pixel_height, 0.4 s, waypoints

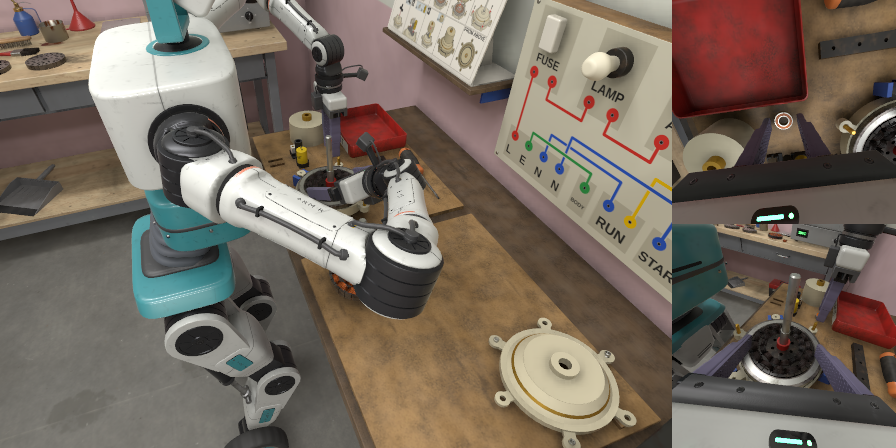R -14 577 782, -48 52 70, 82 -1 57, 118. L -26 612 995, 1 100 -1, 33 -1 -94, 48. Base. Camera 649, -2 67 74, 100 2 0

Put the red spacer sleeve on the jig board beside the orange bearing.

R335183068499500500499 L334129105498500505486 B500500500
